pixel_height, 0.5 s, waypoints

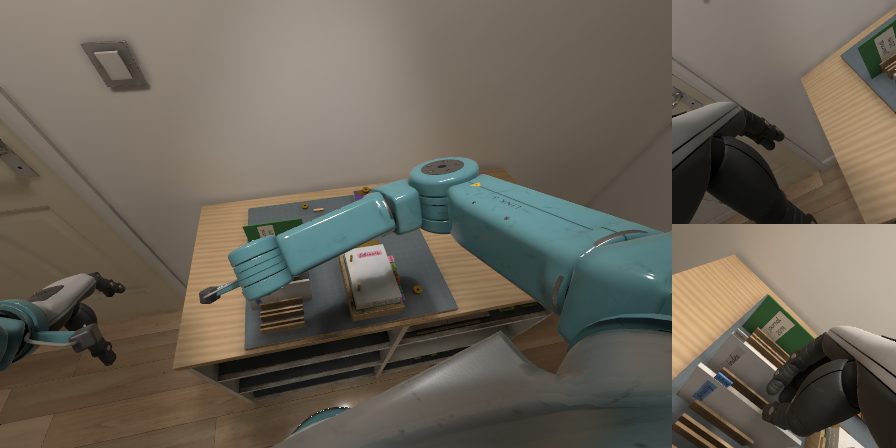R -127 505 277, 1 100 -3, -16 3 99, 8, tips 15 35 125, 24 58 125, 6 59 125. L -357 427 155, 0 100 0, 39 0 -92, 96, tips 15 12 123, 21 -106 124, 4 -106 125. Base. Head -23 50. Camera 663, 0 77 64, 100 0 0

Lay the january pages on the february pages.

R273278146502497501499t500500500i500500500m500500500 L111319236 B500500500 E500500
